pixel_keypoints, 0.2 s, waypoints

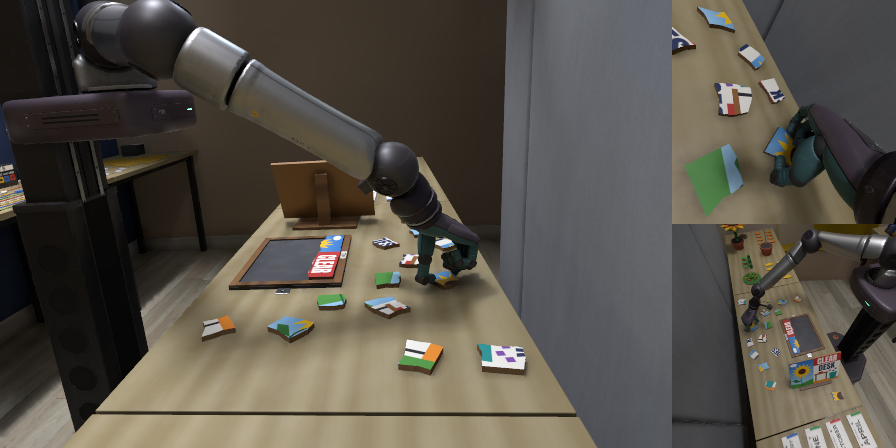R 182 96 769, 7 96 27, 85 -20 48, 24, tips 16 20 106, 16 74 107, 6 44 72, -10 40 64, -21 39 58. Base. Camera 319, -7 -96 -27

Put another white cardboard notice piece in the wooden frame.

R594461514588566520602560510t500505499i501494499m500500497r500500497l501500498 B500500501
